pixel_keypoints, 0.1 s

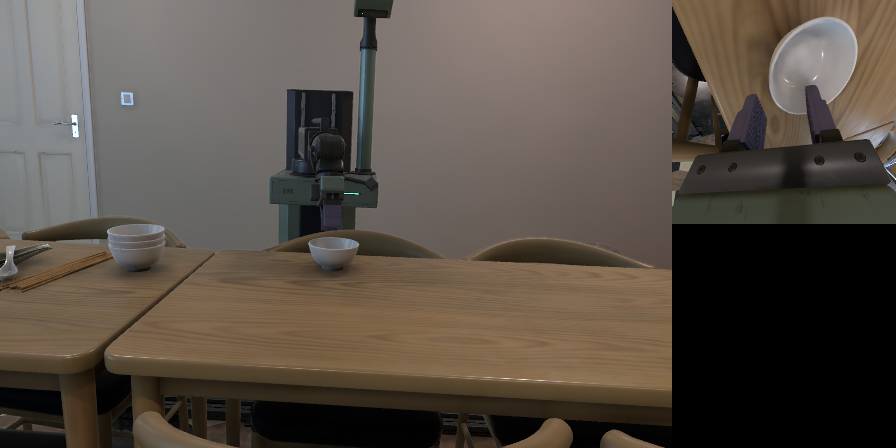R -12 0 1155, 1 99 -17, 13 -17 -98, 44. Camera 322, 3 -98 -20

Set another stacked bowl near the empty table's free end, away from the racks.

R493408495492485495495477495
